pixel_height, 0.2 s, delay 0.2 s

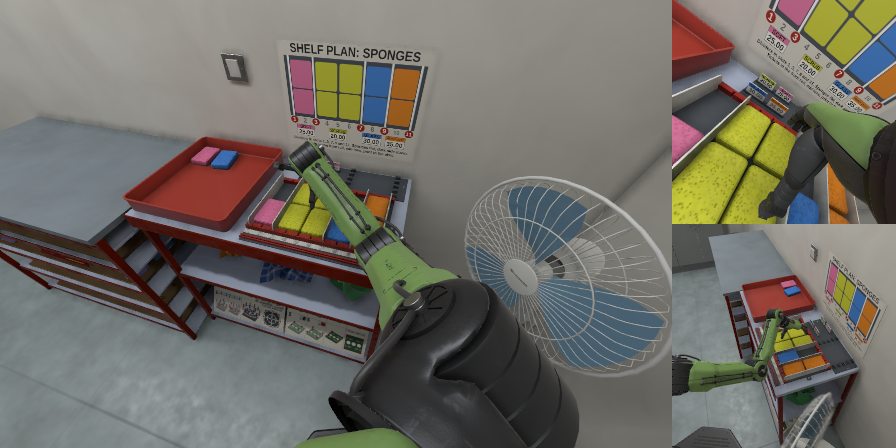R -53 530 657, 1 100 4, 28 -4 96, 96, tips 15 -21 118, 21 115 119, 4 116 120, -13 116 116. Base. Head -49 46. Camera 617, 0 72 70, 100 0 0

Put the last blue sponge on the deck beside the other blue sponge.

R320199055514488502500t500500500i500500500m500501500r500500500 B500500500 E500500
